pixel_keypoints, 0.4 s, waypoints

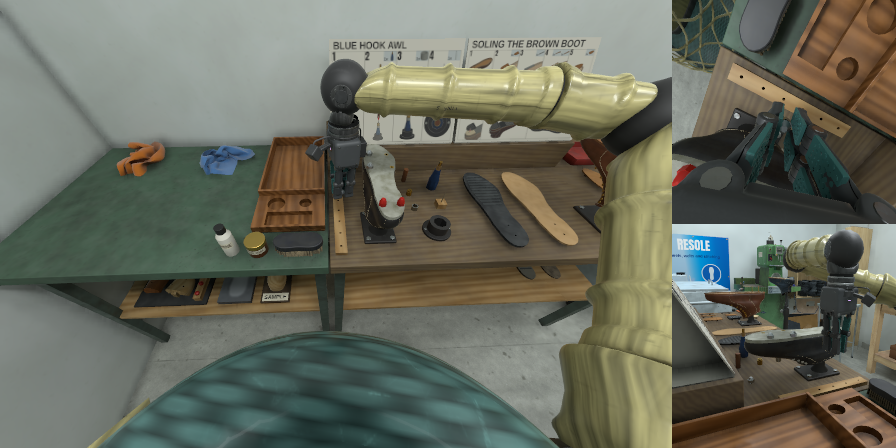R 15 -90 576, 0 66 75, -24 -72 64, 12. Camera 501, 0 -66 -75

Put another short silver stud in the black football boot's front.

R529341467528415484520412462
